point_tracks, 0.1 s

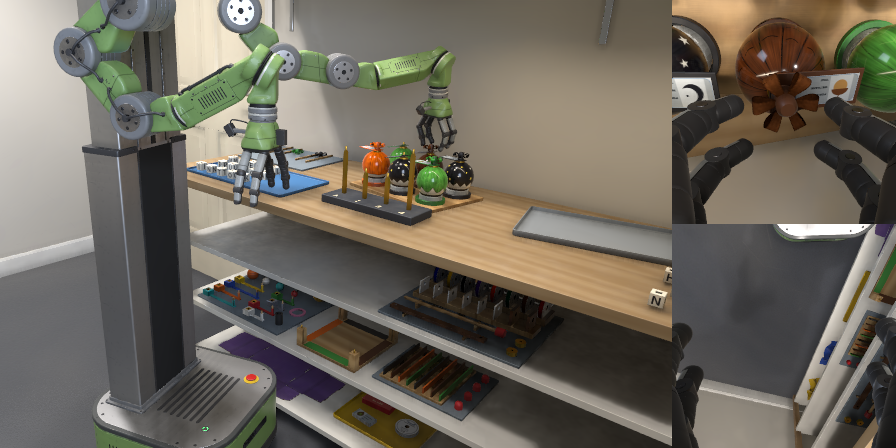R -156 -71 1185, -4 94 33, 36 -29 89, 126, tips 18 -74 147, 18 74 147, -18 74 147, -18 -74 147. L 317 -257 1767, 3 89 45, -62 -34 71, 57, tips 19 36 147, 18 -37 147, -18 -32 146, -18 32 146. Base. Camera 478, 4 -94 -33
0: (261.9, 133.6, 1.146)
1: (244.8, 198.2, 1.120)
2: (277.6, 181.8, 1.250)
3: (0.018, -0.074, 0.147)
4: (0.018, 0.074, 0.147)
5: (-0.018, 0.074, 0.147)
6: (-0.018, -0.074, 0.147)
10: (436.6, 105.1, 1.713)
11: (425.7, 139.5, 1.795)
12: (443.8, 145.2, 1.740)
13: (0.019, 0.036, 0.147)
14: (0.018, -0.037, 0.147)
15: (-0.018, -0.032, 0.146)
16: (-0.018, 0.032, 0.146)
base: (0.000, 0.000, 0.000)

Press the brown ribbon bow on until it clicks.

0: (261.8, 133.5, 1.146)
1: (244.8, 198.2, 1.121)
2: (277.6, 181.8, 1.250)
10: (437.1, 103.5, 1.714)
11: (426.3, 138.3, 1.793)
12: (443.7, 143.6, 1.740)
13: (0.019, 0.035, 0.147)
14: (0.018, -0.035, 0.147)
15: (-0.018, -0.034, 0.147)
16: (-0.018, 0.034, 0.146)
